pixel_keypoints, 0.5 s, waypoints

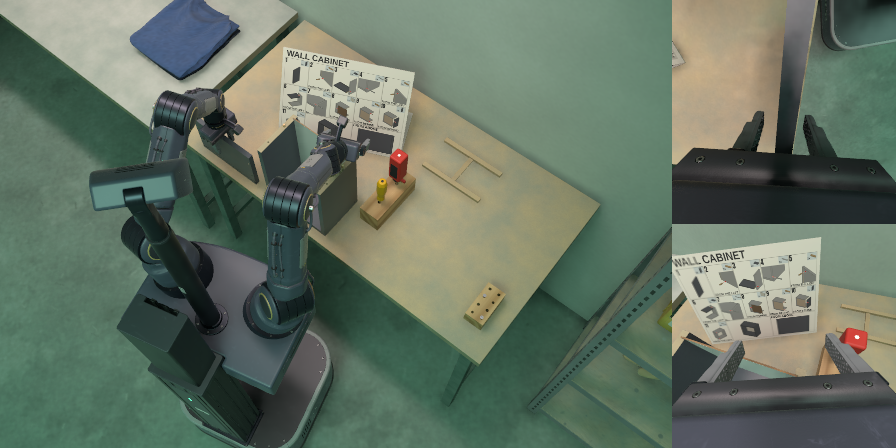R 32 -239 1918, 26 -36 89, 95 26 -17, 104. L -352 -254 2167, 4 45 89, -63 70 -32, 50. Base. Camera 1924, -4 -45 -89

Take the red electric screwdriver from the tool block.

R499388500 L382352508382395507397373507 B500500500
